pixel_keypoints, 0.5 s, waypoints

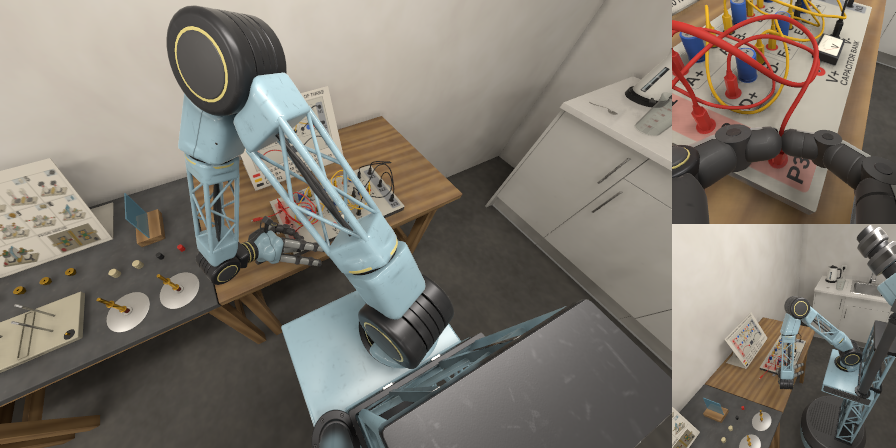R -135 33 853, 60 -24 77, 75 52 -42, 0, tips 0 -14 157, 30 126 156, 0 7 160, -30 125 157. Base. Camera 789, 0 -56 -83

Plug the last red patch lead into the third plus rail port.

R431529496455508504464519490t500487501i500500500m500517500r500501499 B500500500
